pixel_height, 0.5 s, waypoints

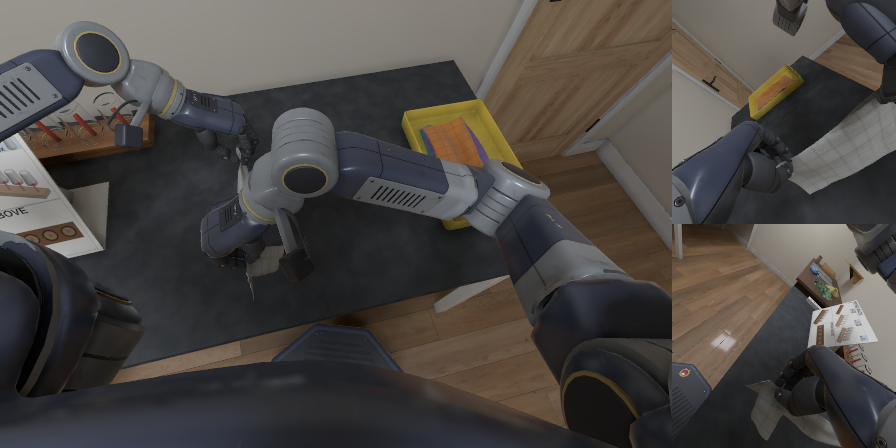R -137 451 158, 1 100 1, -98 1 -21, 0, tips 16 42 123, 21 56 125, 4 51 126, -13 48 121, -27 51 109. L -181 452 355, 1 100 0, -98 1 -21, 0, tips 16 -44 122, 22 -58 125, 4 -59 125, -12 -54 121, -28 -56 110. Base. Head 6 64. Camera 653, 1 90 44, 100 -1 0

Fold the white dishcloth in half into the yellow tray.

R248256201500500501500t501517493i499492497m500494497r500500500l500500500 L238156201500500501500t501489495i499511496m500503499r500500500l500500500 B570391440 E500500
